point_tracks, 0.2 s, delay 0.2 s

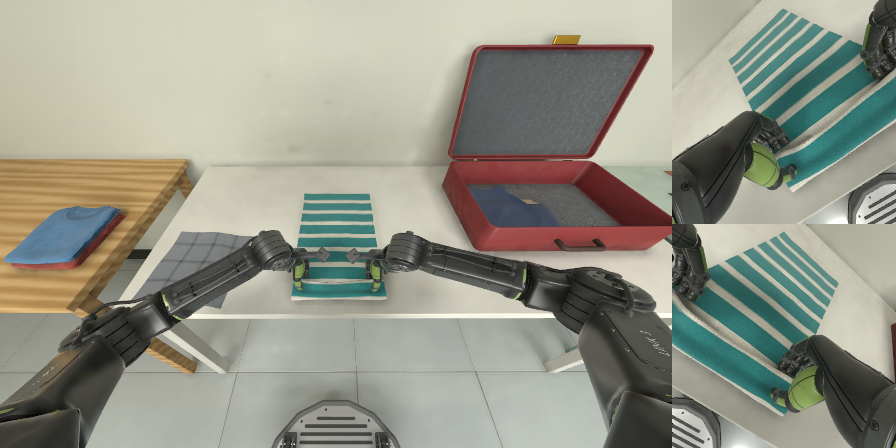R 103 161 674, -7 83 55, -8 -55 83, 31, tips 15 24 125, 21 70 125, 4 70 125, -13 70 122, -28 72 110. L -95 158 675, 5 83 55, -10 55 -83, 32, tips 14 -24 124, 21 -70 125, 3 -70 125, -13 -71 122, -28 -72 109. Base. Head 0 46. Camera 626, 0 -69 -72
0: (378.5, 247.0, 0.608)
1: (373.4, 287.0, 0.652)
2: (369.6, 273.4, 0.695)
3: (0.015, 0.024, 0.125)
4: (0.021, 0.070, 0.125)
5: (0.004, 0.070, 0.125)
6: (-0.013, 0.070, 0.122)
7: (-0.028, 0.072, 0.110)
10: (295.2, 245.6, 0.609)
11: (299.3, 285.8, 0.653)
12: (303.2, 272.2, 0.696)
13: (0.014, -0.024, 0.124)
14: (0.021, -0.070, 0.125)
15: (0.003, -0.070, 0.125)
16: (-0.013, -0.071, 0.122)
17: (-0.028, -0.072, 0.109)
base: (0.000, 0.000, 0.000)
head: (0.001, 0.801)

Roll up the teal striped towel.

0: (379.4, 243.9, 0.596)
1: (375.1, 286.4, 0.636)
2: (370.3, 270.0, 0.687)
3: (0.015, 0.019, 0.125)
4: (0.021, 0.075, 0.125)
5: (0.004, 0.075, 0.125)
6: (-0.013, 0.075, 0.122)
7: (-0.028, 0.077, 0.110)
10: (294.1, 242.7, 0.596)
11: (297.6, 285.3, 0.637)
12: (302.8, 268.6, 0.689)
13: (0.015, -0.018, 0.124)
14: (0.021, -0.076, 0.125)
15: (0.004, -0.076, 0.125)
16: (-0.013, -0.077, 0.122)
17: (-0.028, -0.078, 0.109)
head: (0.001, 0.799)
